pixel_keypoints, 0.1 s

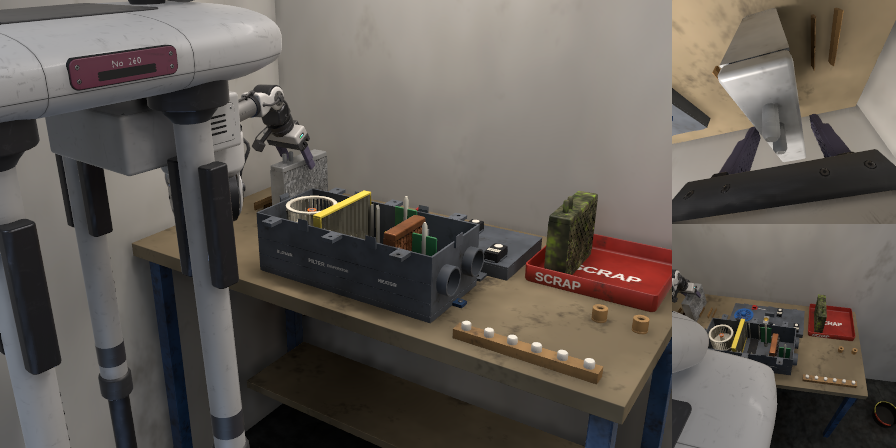R -100 -169 1927, 32 65 69, -81 -20 56, 70. Base. Camera 670, -2 -93 -37

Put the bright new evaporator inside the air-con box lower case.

R446356500469408506455403494 B500500500
